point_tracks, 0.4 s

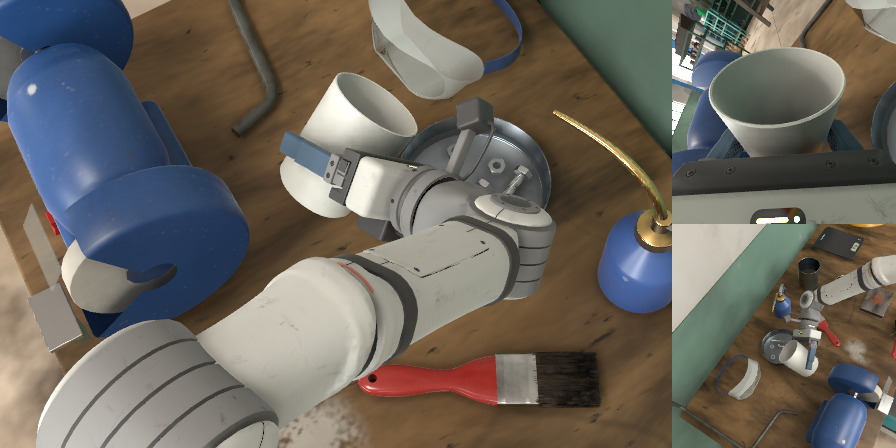R -6 -67 941, -62 -38 68, 71 9 70, 83. Camera 915, -9 -45 -89
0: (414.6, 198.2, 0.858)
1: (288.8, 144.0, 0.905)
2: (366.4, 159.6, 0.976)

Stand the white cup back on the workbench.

0: (407.1, 182.1, 0.866)
1: (280.1, 155.7, 0.920)
2: (354.1, 140.4, 0.978)
